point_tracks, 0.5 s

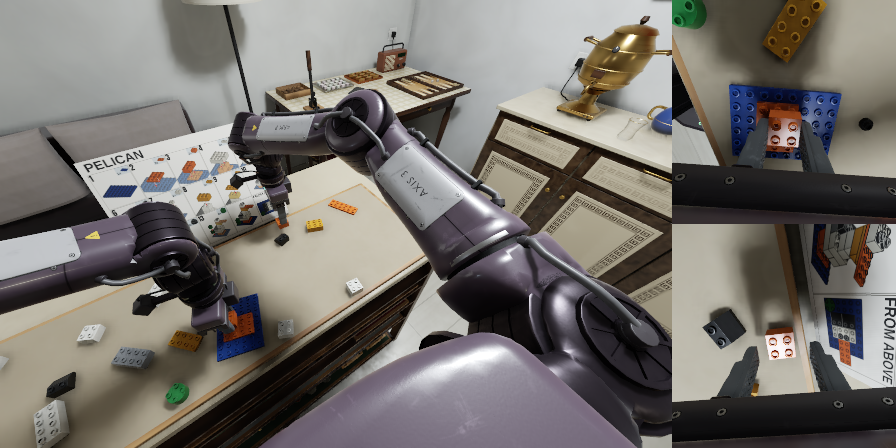R -168 -31 742, 0 68 73, -45 -65 61, 53. L -231 203 526, -1 68 74, -32 -70 64, 31. Base. Camera 580, 0 -68 -73
0: (271.4, 180.3, 0.654)
1: (282.9, 220.4, 0.720)
2: (275.3, 205.1, 0.764)
10: (205.1, 291.5, 0.438)
11: (226.2, 307.2, 0.542)
12: (227.1, 329.7, 0.510)
base: (0.000, 0.000, 0.000)

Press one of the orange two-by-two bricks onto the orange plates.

0: (271.7, 181.0, 0.654)
1: (283.2, 221.0, 0.720)
2: (275.6, 205.6, 0.764)
10: (204.3, 292.0, 0.438)
11: (225.7, 314.1, 0.532)
12: (226.1, 323.1, 0.520)
